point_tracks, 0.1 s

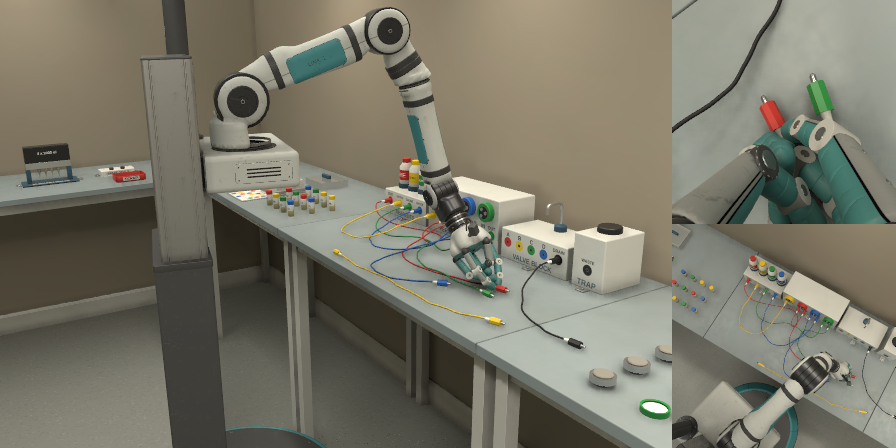R 366 139 1540, 44 86 -26, -48 47 74, 19, tips 0 29 93, 9 -2 147, -4 -8 131, 6 -12 112, -10 -2 148. Base. Camera 578, -3 -96 -27
0: (466.2, 238.0, 1.572)
1: (496.8, 279.0, 1.526)
2: (486.0, 285.7, 1.555)
3: (0.000, 0.029, 0.093)
4: (0.009, -0.002, 0.147)
5: (-0.004, -0.008, 0.131)
6: (0.006, -0.012, 0.112)
7: (-0.010, -0.002, 0.148)
base: (0.000, 0.000, 0.000)

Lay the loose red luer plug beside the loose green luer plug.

0: (465.0, 233.4, 1.567)
1: (496.1, 274.1, 1.520)
2: (484.1, 281.6, 1.551)
3: (0.000, 0.028, 0.098)
4: (0.005, -0.001, 0.145)
5: (-0.008, -0.011, 0.127)
6: (0.009, -0.014, 0.107)
7: (-0.005, -0.002, 0.146)
